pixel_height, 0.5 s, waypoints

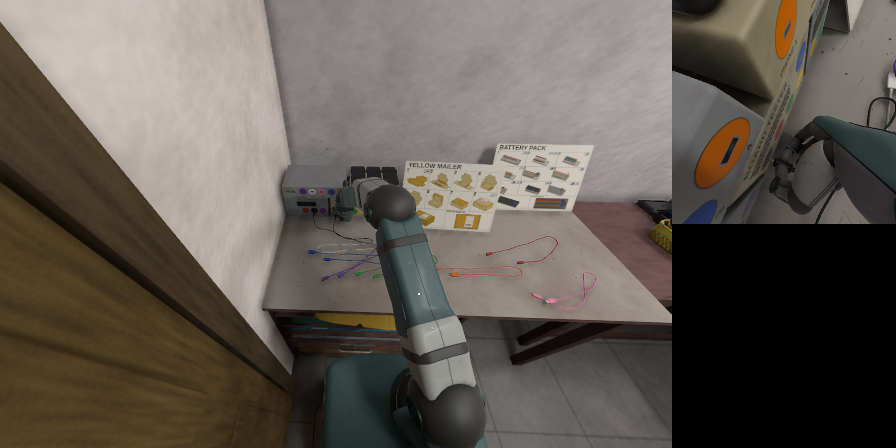R -7 723 721, -63 60 49, 68 73 -2, 0, tips 18 35 106, 19 56 109, 7 46 63. Base. Camera 757, 0 74 68, 100 0 0

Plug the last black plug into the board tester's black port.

R333213034500499500499t503520487i503481486m500500500 B500500500
